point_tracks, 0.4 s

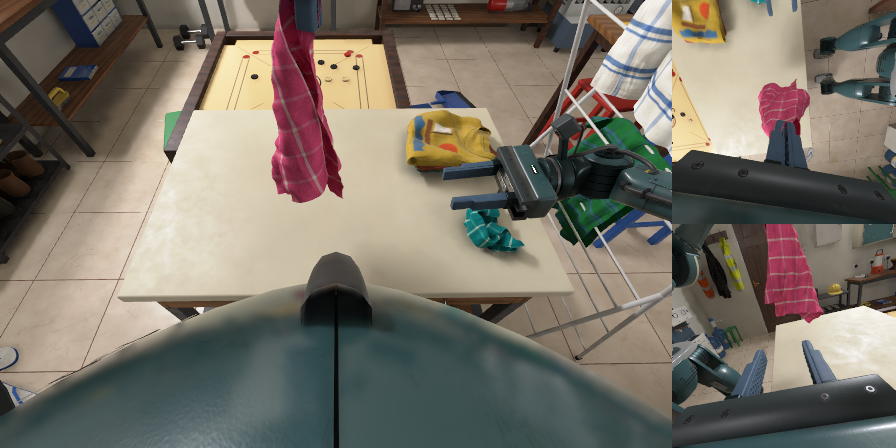R 185 -56 479, -99 9 11, -1 -82 57, 50. L -27 -209 308, 0 58 82, -36 76 -54, 2. Base. Head 0 55. Camera 1352, 0 -57 -82
0: (536.3, 178.7, 0.466)
1: (459.7, 204.5, 0.459)
2: (449.2, 170.5, 0.498)
10: (295.8, -186.9, 0.209)
11: (303.3, 17.6, 0.302)
12: (312.3, 9.0, 0.313)
base: (0.000, 0.000, 0.000)
head: (0.001, 0.961)

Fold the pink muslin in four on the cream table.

0: (536.2, 178.6, 0.466)
1: (459.6, 204.3, 0.459)
2: (449.1, 170.5, 0.499)
10: (295.0, -187.0, 0.210)
11: (303.3, 17.2, 0.302)
12: (311.6, 9.3, 0.313)
